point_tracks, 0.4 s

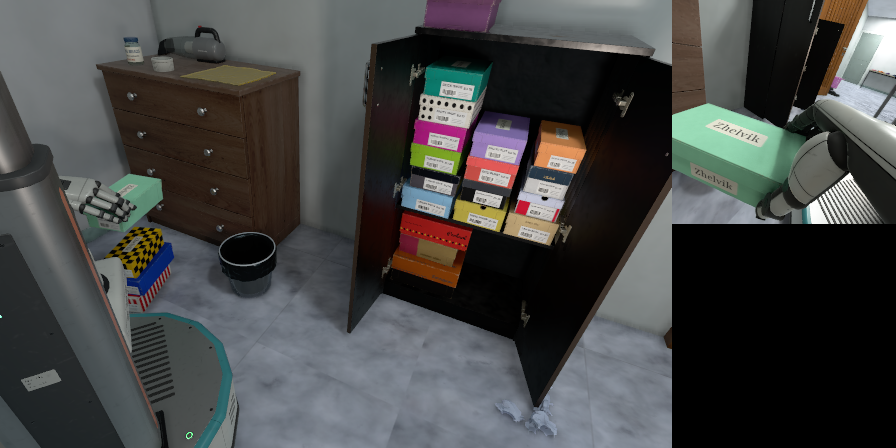R -731 -42 1203, 22 54 81, 97 -13 -18, 124, tips 22 -9 176, 29 143 179, 5 130 179, -18 133 173, -40 136 152. Base. Camera 1227, 4 -83 -55
0: (79.4, 187.2, 1.106)
1: (89.4, 213.1, 1.216)
2: (127.8, 207.0, 1.190)
3: (0.022, -0.009, 0.176)
4: (0.029, 0.143, 0.179)
5: (0.005, 0.130, 0.179)
6: (-0.018, 0.133, 0.173)
7: (-0.040, 0.136, 0.152)
base: (0.000, 0.000, 0.000)

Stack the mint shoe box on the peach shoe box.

0: (77.3, 174.9, 1.030)
1: (91.0, 203.5, 1.140)
2: (127.3, 197.3, 1.114)
3: (0.024, 0.034, 0.179)
4: (0.026, 0.121, 0.183)
5: (0.008, 0.115, 0.178)
6: (-0.018, 0.134, 0.173)
7: (-0.039, 0.135, 0.152)
